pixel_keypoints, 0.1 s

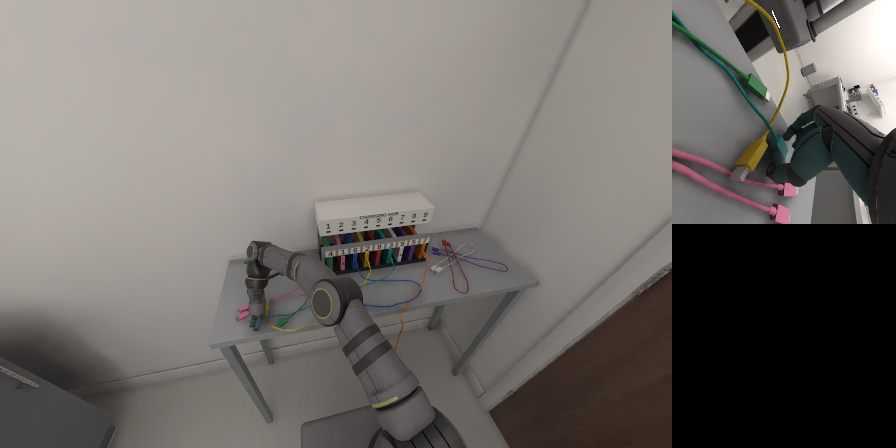R -243 298 681, -28 81 51, 20 57 -80, 11, tips 14 22 91, 15 56 92, 5 37 58. Base. Camera 1503, 0 -81 -59

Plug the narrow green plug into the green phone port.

R424606500420639495419649505t500500500i500500500m500500504 B500500500
